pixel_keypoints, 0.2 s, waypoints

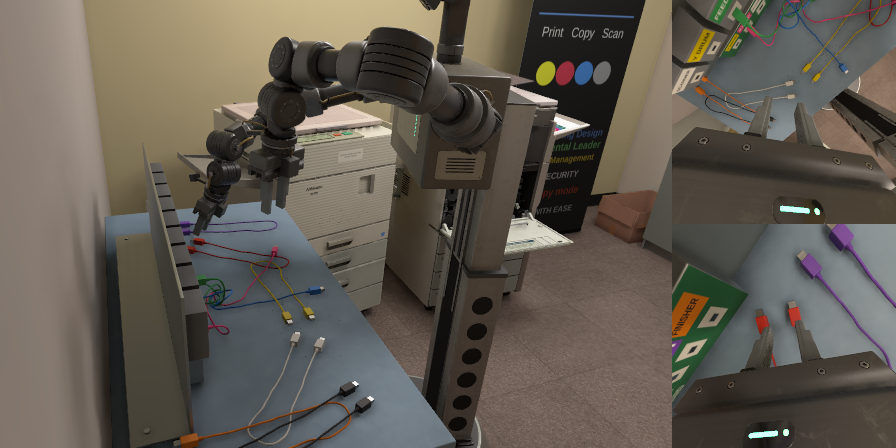R -405 14 1611, -43 76 48, 28 -39 87, 32. L -127 -40 1092, -13 87 47, 62 -30 73, 32. Base. Camera 789, 6 -90 -43

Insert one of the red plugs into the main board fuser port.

R380457508363509508372498508 L442387500 B500500500
